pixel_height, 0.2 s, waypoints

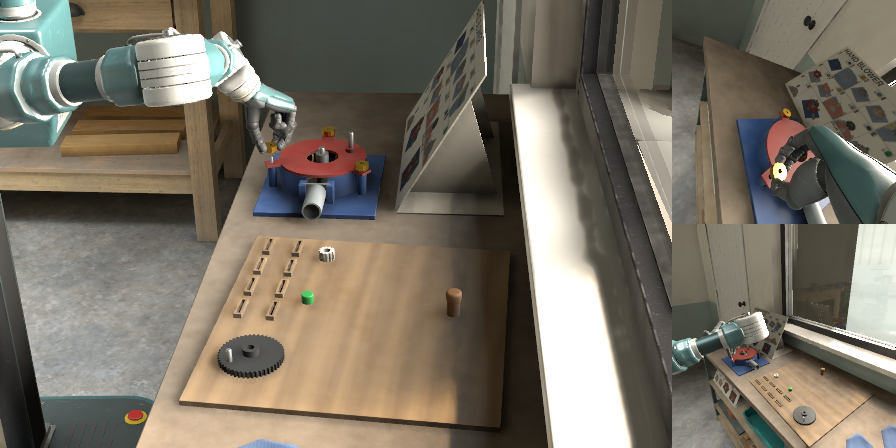R -141 811 1820, 1 100 2, 78 -1 63, 17, tips 15 30 124, 24 63 125, 6 60 126, -11 43 56, -22 41 51. Base. Camera 906, -1 47 88, 100 3 0

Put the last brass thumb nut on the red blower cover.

R270143095501500500485t501515496i499493497m500493497r500500500l501500500 B500500500
